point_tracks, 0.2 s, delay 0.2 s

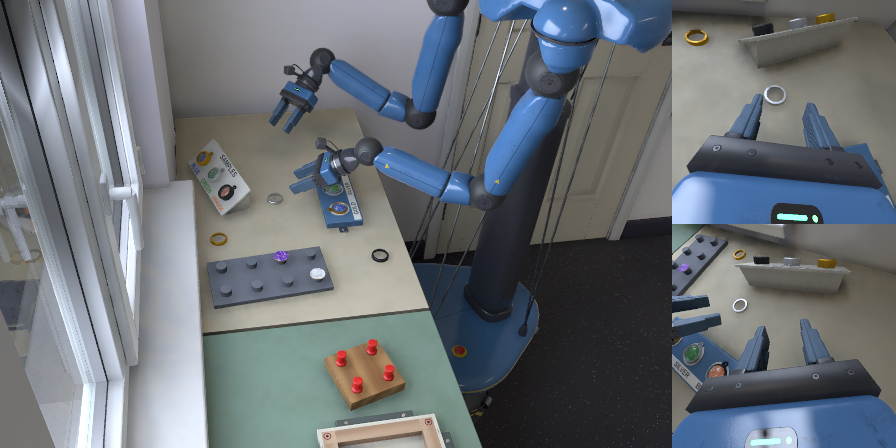R -159 -286 2030, -54 84 -8, -76 -45 47, 45. L -105 -117 1923, -85 32 42, 13 -65 75, 57. Base. Camera 1238, 4 -75 -65
0: (302.4, 89.3, 2.040)
1: (287.9, 127.9, 2.015)
2: (271.5, 119.3, 2.045)
10: (334.0, 164.6, 1.872)
11: (298.9, 171.7, 1.951)
12: (294.1, 188.8, 1.894)
base: (0.000, 0.000, 0.000)

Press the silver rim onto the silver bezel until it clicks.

0: (302.5, 89.3, 2.040)
1: (288.0, 127.9, 2.015)
2: (271.6, 119.3, 2.045)
10: (315.8, 167.9, 1.871)
11: (281.1, 176.1, 1.948)
12: (276.7, 193.3, 1.890)
